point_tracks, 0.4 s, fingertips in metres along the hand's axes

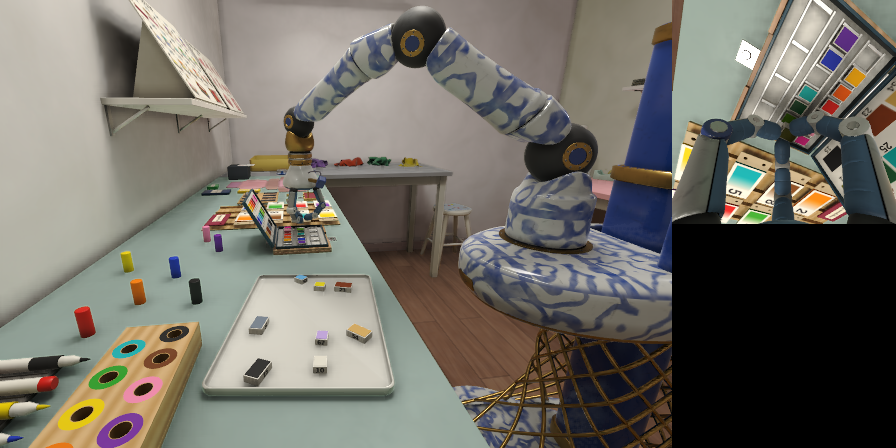R -90 -8 852, 0 96 28, -99 4 -14, 14, tips 0 -12 131, 15 7 132, -14 6 133. Base. Camera 277, 0 -96 -29
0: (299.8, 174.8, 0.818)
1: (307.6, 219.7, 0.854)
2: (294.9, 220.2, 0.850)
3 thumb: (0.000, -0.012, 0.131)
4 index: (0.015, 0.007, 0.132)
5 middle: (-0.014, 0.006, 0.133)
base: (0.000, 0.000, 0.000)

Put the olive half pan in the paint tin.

0: (300.5, 178.3, 0.835)
1: (305.5, 222.2, 0.871)
2: (298.1, 222.5, 0.869)
4 index: (0.009, 0.006, 0.130)
5 middle: (-0.008, 0.005, 0.130)
